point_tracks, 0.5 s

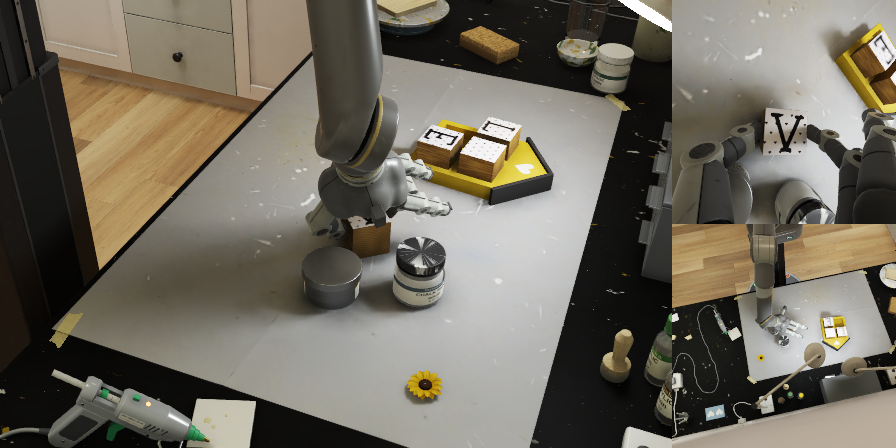R 41 -9 1207, 7 36 93, 93 -37 8, 54, tips 0 -40 176, 30 107 170, 0 38 178, -30 108 170. Base. Camera 782, 2 -79 -61
0: (360.8, 182.9, 1.096)
1: (340.0, 226.7, 1.204)
2: (388.2, 207.3, 1.210)
3: (0.000, -0.040, 0.176)
4: (0.030, 0.107, 0.170)
5: (0.000, 0.038, 0.178)
6: (-0.030, 0.108, 0.170)
base: (0.000, 0.000, 0.000)

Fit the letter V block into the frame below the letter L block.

0: (362.2, 156.9, 1.073)
1: (346.0, 202.0, 1.182)
2: (385.7, 186.3, 1.186)
3: (0.000, -0.032, 0.175)
4: (0.030, 0.098, 0.175)
5: (0.000, 0.026, 0.175)
6: (-0.030, 0.107, 0.170)
